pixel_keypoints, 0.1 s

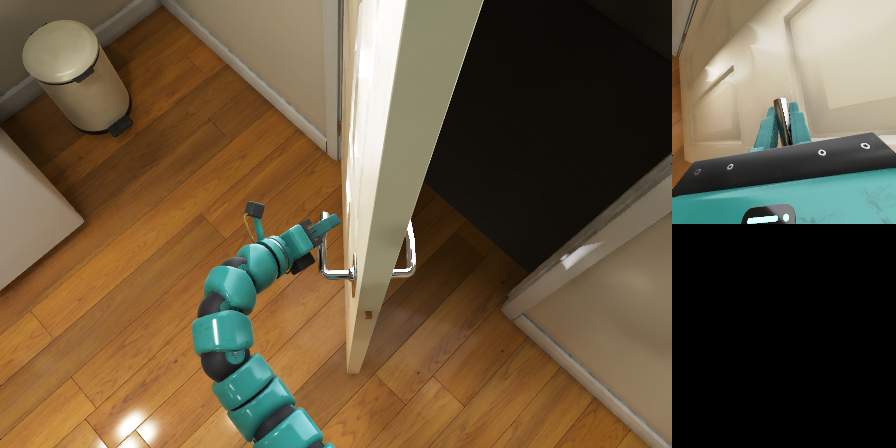R -13 0 1059, 66 -40 63, 54 -34 -77, 16. Camera 2007, 0 -35 -94

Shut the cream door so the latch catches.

R475545500514501496524493502
